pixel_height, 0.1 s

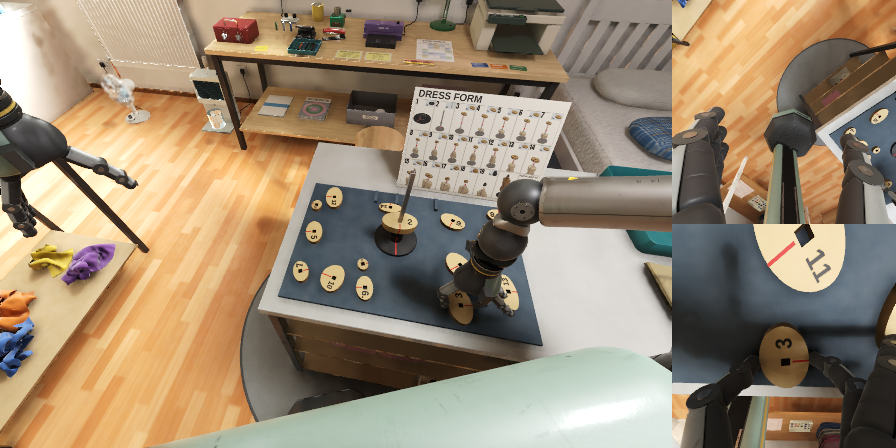R 294 653 269, 0 99 -11, 100 0 -6, 54, tips 0 -36 145, 23 102 129, 0 35 147, -23 102 129. L -426 348 323, -1 100 1, 82 0 57, 126, tips 0 76 145, 23 -74 147, 0 -74 147, -23 -74 147. Base. Camera 680, 0 79 61, 100 0 0

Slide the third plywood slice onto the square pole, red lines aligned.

R461300037500501500483t500506499i500495505m500488498r500494505 L078198332
